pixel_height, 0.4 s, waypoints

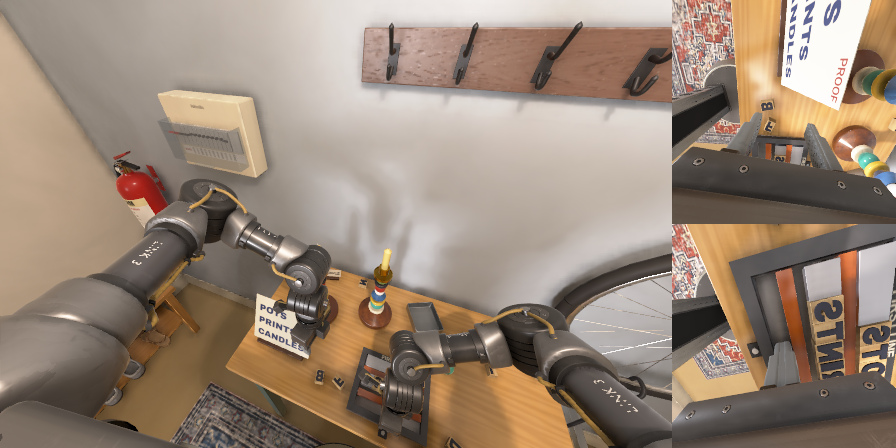R 141 802 143, -1 100 0, 36 1 93, 0. L -61 659 278, 1 100 1, 49 -1 87, 60. Base. Camera 828, 0 65 76, 100 0 0

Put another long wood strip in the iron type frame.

R387407024500499499501 L313338169500499500500 B500500500
